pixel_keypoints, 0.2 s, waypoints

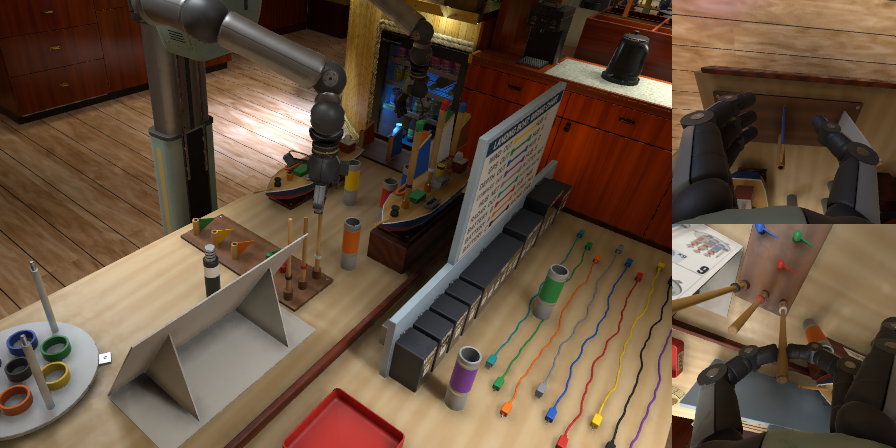R -37 -40 1235, -8 82 57, 14 -56 82, 6, tips 0 -14 129, 23 102 130, 0 9 131, -23 99 132. L 286 -411 1937, -5 79 61, 78 41 -46, 63, tips 0 41 145, 23 -40 146, 0 -40 147, -23 -39 146. Base. Camera 1726, 7 -82 -57

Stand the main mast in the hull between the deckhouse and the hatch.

R487409500483477502485471498t500506497i500494505m500490494r500493505 L579292500584343499564331501t500501500i500500500m500500500r500500500 B500500500
